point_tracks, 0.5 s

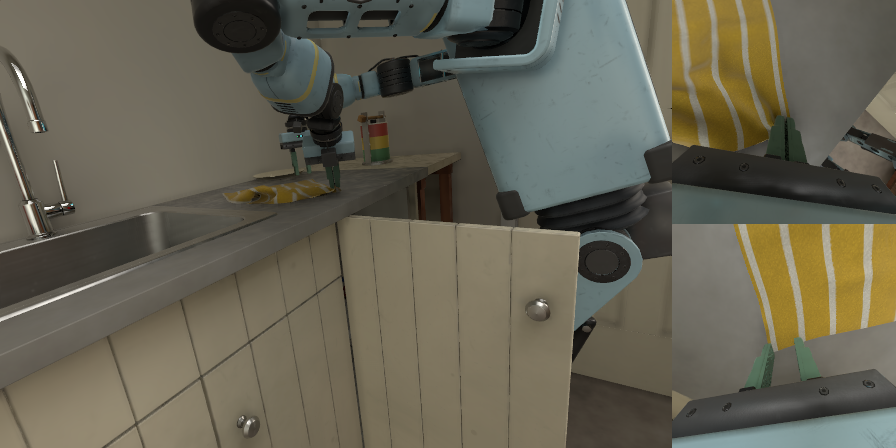R -105 -170 1112, 12 96 26, -93 20 -31, 29. L -3 -101 841, 12 69 71, 99 -10 -7, 2. Base. Camera 1064, -12 -96 -26
0: (296.3, 130.8, 1.080)
1: (309.2, 168.4, 1.119)
2: (294.3, 170.8, 1.104)
10: (326.7, 137.7, 0.755)
11: (338.3, 180.5, 0.840)
12: (329.2, 181.5, 0.841)
base: (0.000, 0.000, 0.000)

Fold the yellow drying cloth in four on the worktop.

0: (298.1, 134.9, 1.082)
1: (310.7, 172.3, 1.122)
2: (296.1, 174.8, 1.105)
10: (326.7, 137.7, 0.755)
11: (338.0, 180.5, 0.840)
12: (329.5, 181.4, 0.841)
